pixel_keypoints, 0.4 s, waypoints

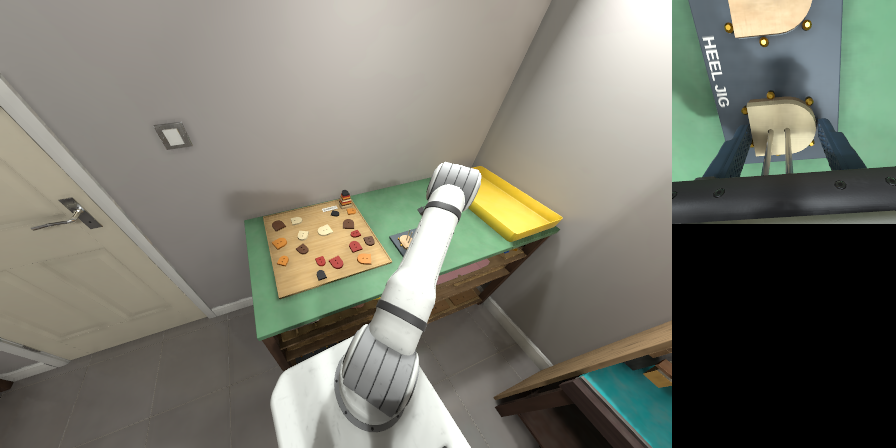R 423 34 1006, 0 71 71, -34 -66 66, 67. Base. Head -25 45. Camera 1578, 0 -71 -71

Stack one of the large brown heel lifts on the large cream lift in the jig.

R601478495600520491586497500 B500500500 E500500
